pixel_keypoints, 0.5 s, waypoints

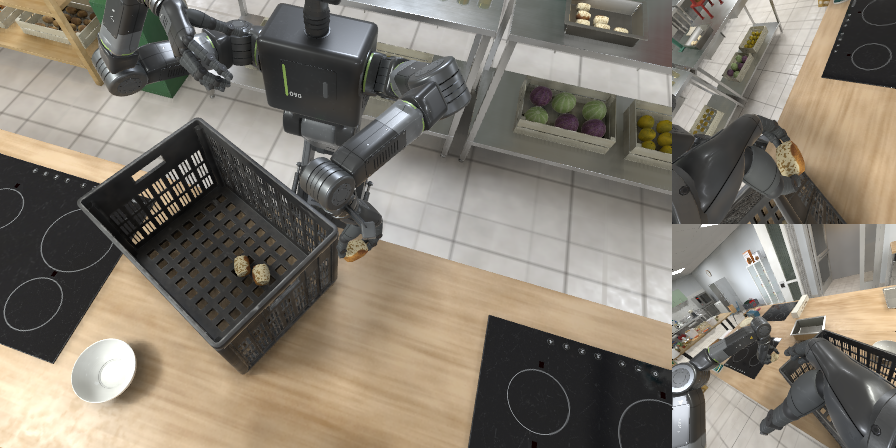R -194 -316 791, 85 30 43, -9 89 -44, 96, tips 15 -12 123, 21 106 124, 4 106 125, -13 107 122, -28 104 102. L 41 48 890, -19 70 69, -80 29 -52, 48, tips 15 -13 124, 24 -76 126, 6 -76 125, -10 -42 57, -22 -41 52. Camera 1134, 1 -49 -87

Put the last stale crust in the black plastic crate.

R330197500401213500389280500 L494403478475482478489463480t501493500i500504500m500504499r500500500l500500500
